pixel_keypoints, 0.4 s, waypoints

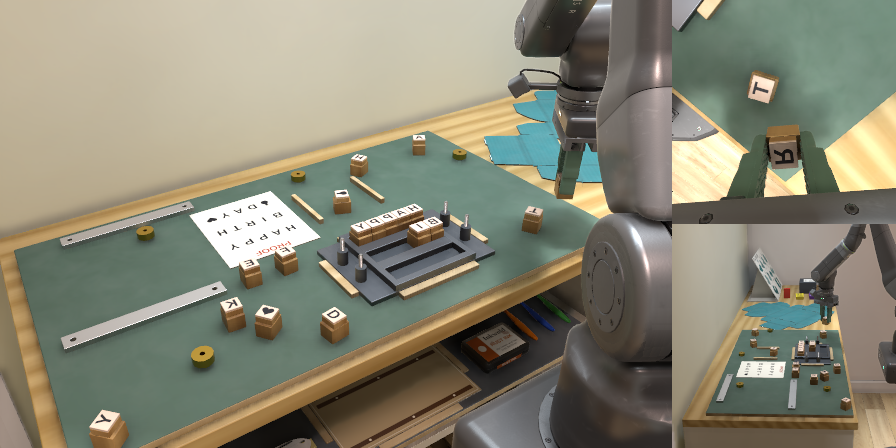R 346 -65 924, 3 85 52, 15 -52 84, 26. Base. Camera 528, -3 -85 -52

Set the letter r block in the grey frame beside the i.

R644324445639448461633439438 B500500500
